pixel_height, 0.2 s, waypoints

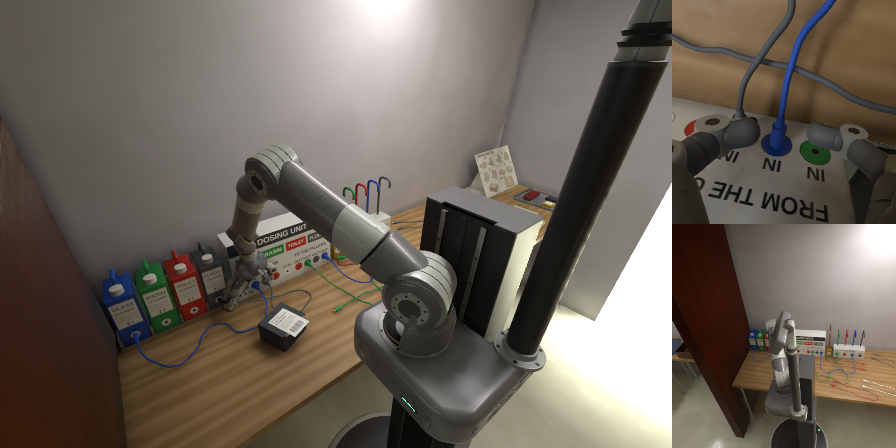R -310 770 902, 0 98 20, -74 13 -66, 39, tips 0 -32 158, 30 127 154, 0 30 160, -30 122 159. Base. Camera 841, -1 48 88, 100 1 0

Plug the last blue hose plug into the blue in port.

R259284095495503505499t500501500i500503498m500500500r500504497
